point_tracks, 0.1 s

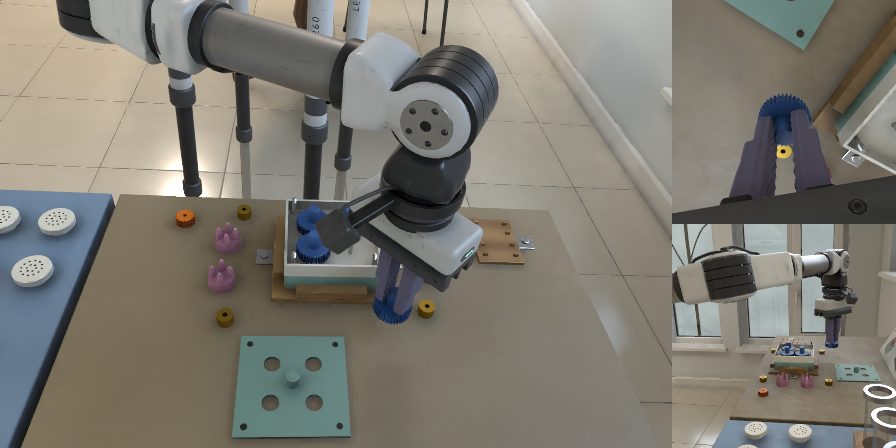R 60 71 539, -8 71 70, -72 -52 45, 13. Base. Camera 489, 8 -72 -69
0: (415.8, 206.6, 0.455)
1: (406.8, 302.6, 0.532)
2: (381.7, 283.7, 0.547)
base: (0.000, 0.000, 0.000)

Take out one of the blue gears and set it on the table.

0: (409.0, 235.1, 0.477)
1: (400.1, 322.6, 0.554)
2: (379.3, 306.5, 0.567)
